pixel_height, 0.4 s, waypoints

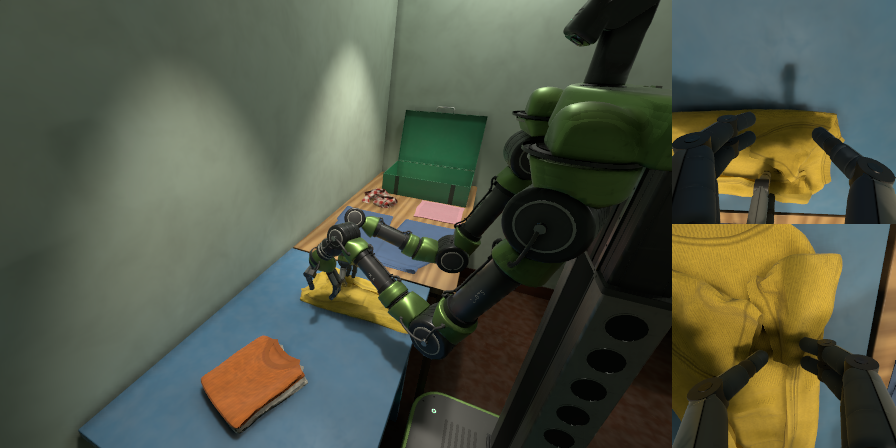R 60 705 930, 6 99 13, 43 -14 89, 34, tips 0 -26 146, 12 25 147, -12 25 147. L -29 657 804, 0 100 0, -89 0 46, 62, tips 0 40 146, 12 -39 147, -12 -39 146. Base. Camera 742, 1 46 89, 100 -2 0

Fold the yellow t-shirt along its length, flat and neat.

R347280023500500500499t500500500i500500500m500500500 L322288082500500500501i500500500 B500500500
